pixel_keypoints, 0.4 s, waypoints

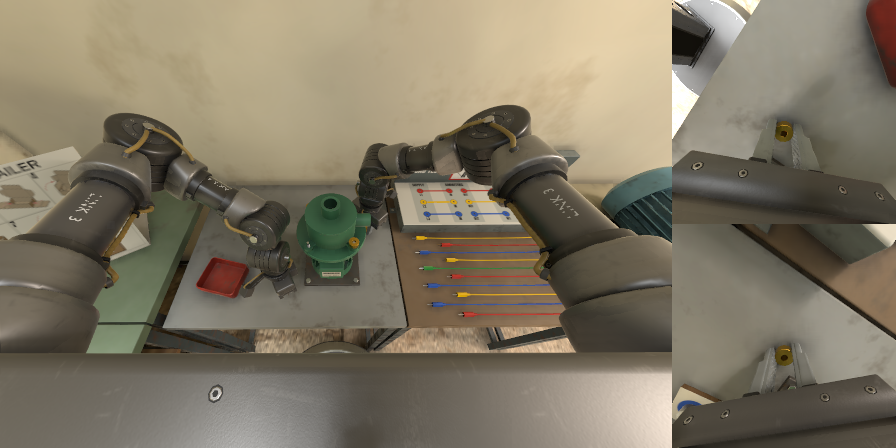R 104 16 783, 0 57 82, 70 58 -41, 22. L -148 186 665, 0 57 82, -49 -72 50, 22. Base. Head 0 55. Camera 668, 0 -57 -82

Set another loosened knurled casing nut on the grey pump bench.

R533473502522499505534513498 L441567503446580507453604497 B500500499 E501500
